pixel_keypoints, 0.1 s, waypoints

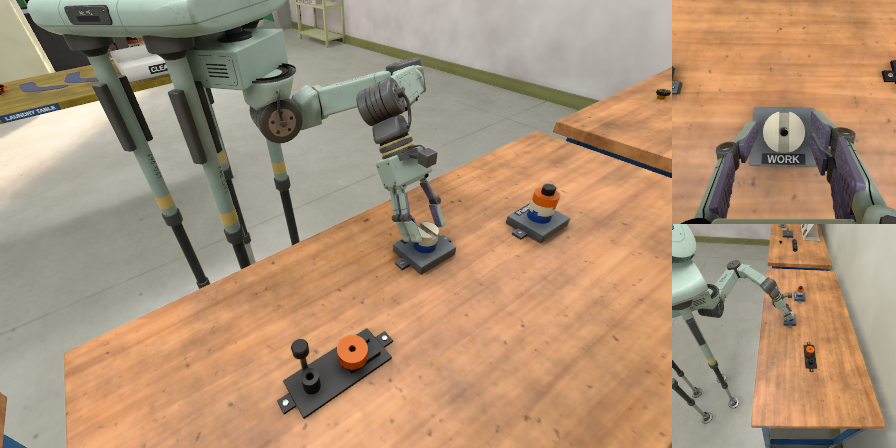R 171 4 685, 36 92 16, -83 40 -39, 60. Camera 519, -7 -77 -63

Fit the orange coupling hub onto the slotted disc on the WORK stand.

R566400480605476484569504477
